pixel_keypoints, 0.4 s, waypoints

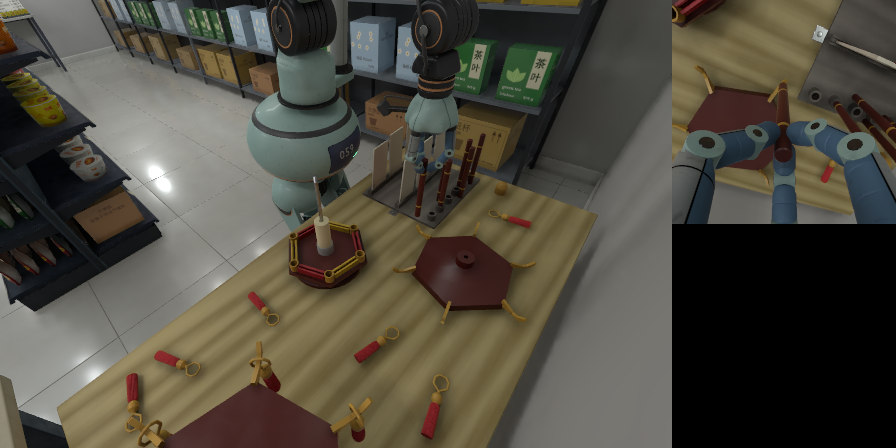R 185 -123 634, 8 72 69, 78 -48 40, 7, tips 0 -12 145, 9 6 146, -10 6 146. Base. Camera 562, -8 -72 -69

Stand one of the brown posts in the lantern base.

R536340341531439364539431362t500517490i478487484m522487484
